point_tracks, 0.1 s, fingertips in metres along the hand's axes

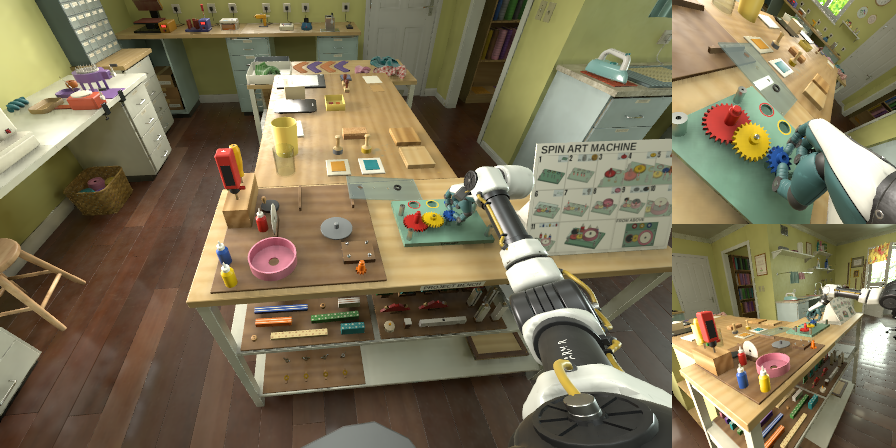R 342 -25 850, -1 70 72, -26 -69 67, 4, tips 18 34 106, 18 63 107, 6 44 68, -10 41 60, -21 41 54. Base. Head -23 42. Camera 617, 0 -73 -69
0: (465.4, 181.5, 0.764)
1: (454.2, 217.2, 0.841)
2: (449.9, 211.7, 0.858)
3 thumb: (0.018, 0.034, 0.106)
4 index: (0.018, 0.063, 0.107)
5 middle: (0.006, 0.044, 0.068)
6 ring: (-0.010, 0.041, 0.060)
7 little: (-0.021, 0.041, 0.054)
base: (0.000, 0.000, 0.000)
head: (-0.399, 0.740)

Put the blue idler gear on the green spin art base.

0: (464.1, 184.9, 0.772)
1: (452.9, 219.7, 0.850)
2: (448.7, 214.6, 0.865)
3 thumb: (0.018, 0.035, 0.106)
4 index: (0.019, 0.060, 0.107)
6 ring: (-0.010, 0.041, 0.061)
